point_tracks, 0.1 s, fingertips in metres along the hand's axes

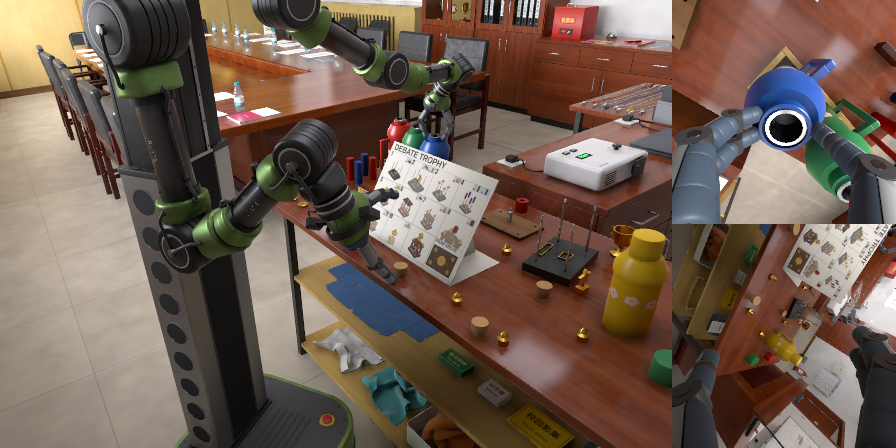R 90 20 860, 59 24 77, 0 -95 31, 126, tips 0 -75 146, 12 74 147, -12 74 147. L 347 -311 1746, 6 89 46, -90 -16 42, 47, tips 0 34 146, 12 -29 147, -12 -30 147. Base. Camera 776, -5 -89 -46
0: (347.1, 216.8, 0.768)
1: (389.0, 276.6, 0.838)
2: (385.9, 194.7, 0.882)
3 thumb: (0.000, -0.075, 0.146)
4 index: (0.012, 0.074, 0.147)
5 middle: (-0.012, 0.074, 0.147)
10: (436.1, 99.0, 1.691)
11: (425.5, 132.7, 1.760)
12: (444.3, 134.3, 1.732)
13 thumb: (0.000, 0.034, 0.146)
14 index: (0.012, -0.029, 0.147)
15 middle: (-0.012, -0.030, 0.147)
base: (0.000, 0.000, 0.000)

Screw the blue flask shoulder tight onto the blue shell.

0: (347.3, 216.8, 0.768)
1: (389.1, 276.6, 0.838)
2: (386.0, 194.7, 0.882)
10: (436.1, 99.3, 1.692)
11: (428.8, 132.8, 1.761)
12: (440.9, 135.0, 1.732)
13 thumb: (0.000, 0.002, 0.134)
14 index: (0.012, -0.009, 0.140)
15 middle: (-0.012, -0.009, 0.140)
